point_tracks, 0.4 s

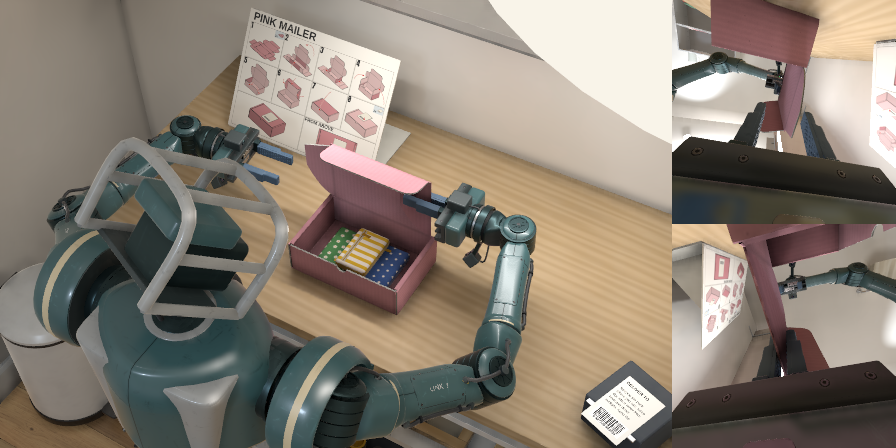R 139 -49 1958, -86 -34 38, -51 67 -55, 8. L -108 -107 2069, 90 34 -27, 43 -69 58, 48. Base. Camera 2340, -5 -67 -74
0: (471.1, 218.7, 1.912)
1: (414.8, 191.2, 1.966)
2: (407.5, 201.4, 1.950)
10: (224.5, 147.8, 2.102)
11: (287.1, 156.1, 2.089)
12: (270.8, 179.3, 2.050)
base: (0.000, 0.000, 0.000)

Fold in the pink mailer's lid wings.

0: (471.0, 219.7, 1.914)
1: (414.6, 192.9, 1.968)
2: (408.0, 202.1, 1.954)
10: (251.3, 123.4, 2.107)
11: (314.7, 123.3, 2.097)
12: (302.7, 146.8, 2.055)
